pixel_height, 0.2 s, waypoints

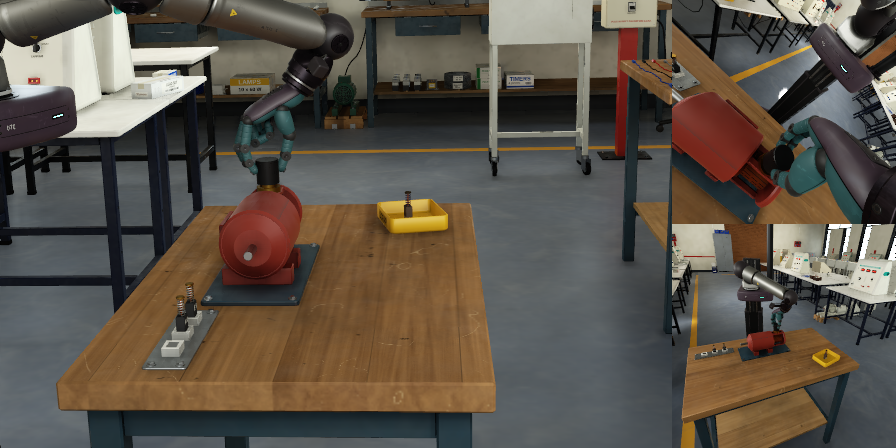R -126 364 1838, 0 100 0, -100 0 -8, 29, tips 15 25 124, 25 69 125, 7 68 125, -10 43 56, -22 42 51. Base. Camera 531, -1 25 97, 100 3 0

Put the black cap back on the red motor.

R265166163500500500485t504531489i497484495m499485494r500500500l500500500 B500500500
